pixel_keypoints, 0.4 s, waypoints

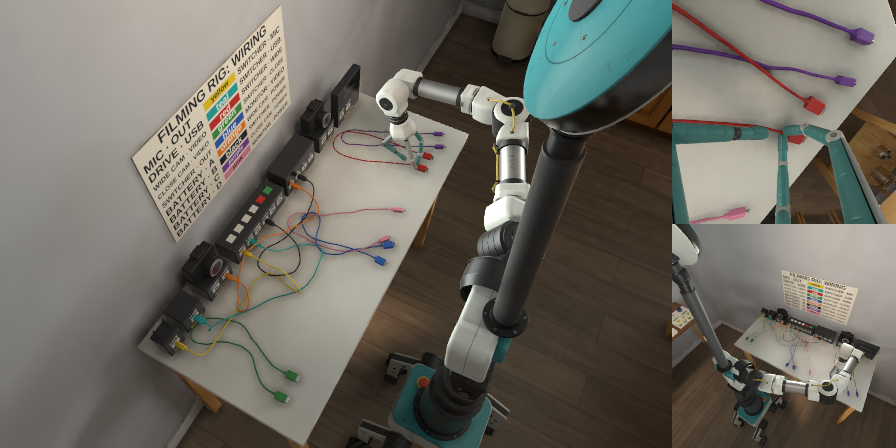R 268 -202 1725, 35 62 70, 85 11 -52, 15, tips 0 -29 167, 6 1 199, -6 1 199. Base. Camera 1367, 0 -53 -85

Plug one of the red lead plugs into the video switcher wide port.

R574365468576402476590396477t500500500i476497491m525499491 B500500500
